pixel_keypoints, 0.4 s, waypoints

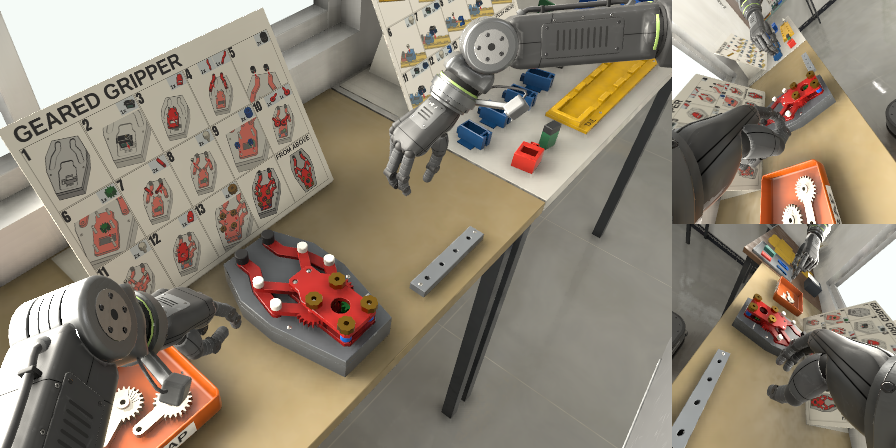R 112 -61 844, -2 70 72, -86 36 -37, 28, tips 13 19 105, 20 60 105, 5 59 105, -8 34 56, -18 33 50. L -145 141 645, 0 69 73, -43 66 -62, 0, tips 28 -65 79, 24 -92 102, 5 -34 54, -8 -31 49, -19 -31 46. Base. Camera 701, 1 -69 -72

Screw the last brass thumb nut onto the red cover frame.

done
